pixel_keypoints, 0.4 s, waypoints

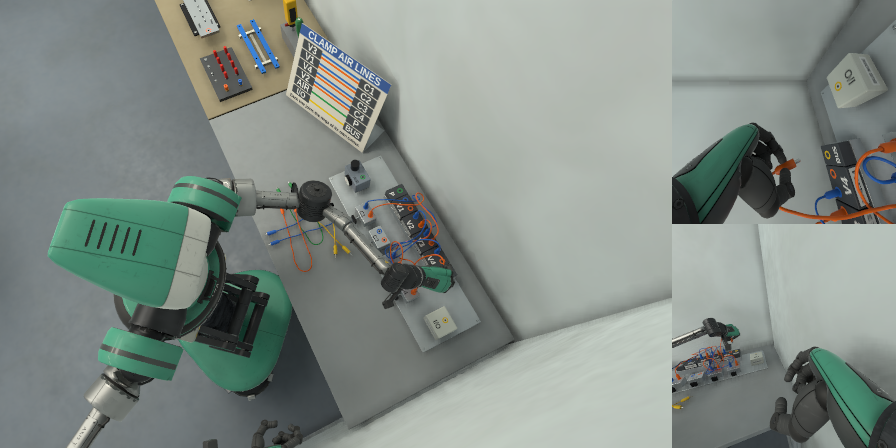R -120 462 1004, 25 -35 90, 97 9 -23, 13, tips 17 27 107, 17 67 108, 6 43 74, -10 41 66, -22 39 60. L 313 138 1280, 40 -33 86, -85 -49 20, 1, tips 17 -34 107, 18 -56 109, 6 -45 63, -10 -43 56, -22 -42 51. Base. Camera 1425, 0 -37 -93

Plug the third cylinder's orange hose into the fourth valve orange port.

R427857500440791501456796499t500500500i500500500m500500500r500500500l500500500 L592579568608545544611549545t502486493i502512492m500500500r499500500l500500500 B500500500
